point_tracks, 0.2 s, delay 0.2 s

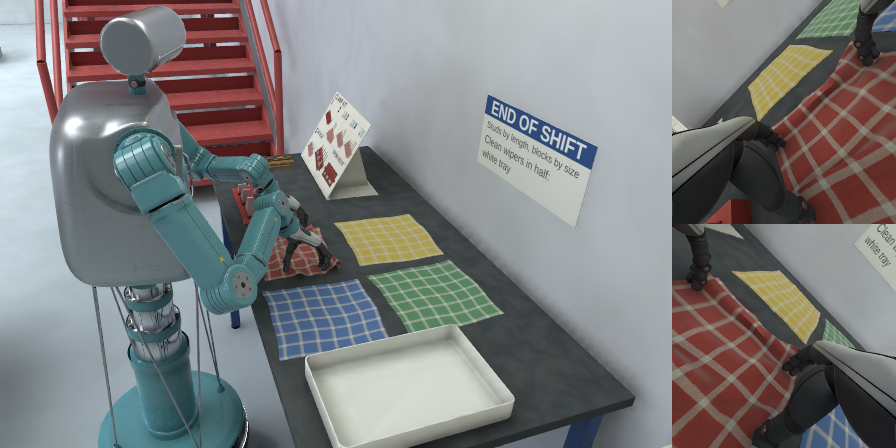R -87 116 1454, -11 88 46, 95 -5 32, 87, tips 15 -4 124, 21 97 125, 4 100 125. L -155 16 1628, -12 88 46, -94 5 -33, 87, tips 15 3 124, 21 -97 125, 4 -101 125. Base. Camera 834, 2 -87 -49
0: (307.1, 226.8, 1.399)
1: (284.4, 266.5, 1.437)
2: (321.9, 263.6, 1.472)
3: (0.015, -0.004, 0.124)
4: (0.021, 0.097, 0.125)
5: (0.004, 0.100, 0.125)
10: (287.8, 193.0, 1.573)
11: (267.7, 229.2, 1.610)
12: (301.6, 227.5, 1.645)
13: (0.015, 0.003, 0.124)
14: (0.021, -0.097, 0.125)
15: (0.004, -0.101, 0.125)
base: (0.000, 0.000, 0.000)

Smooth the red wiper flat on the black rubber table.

0: (302.1, 228.2, 1.396)
1: (279.5, 267.8, 1.434)
2: (316.1, 265.2, 1.468)
5: (0.004, 0.093, 0.125)
10: (282.9, 194.3, 1.570)
11: (263.1, 230.4, 1.607)
12: (296.2, 229.0, 1.642)
13: (0.015, 0.004, 0.124)
15: (0.005, -0.095, 0.126)
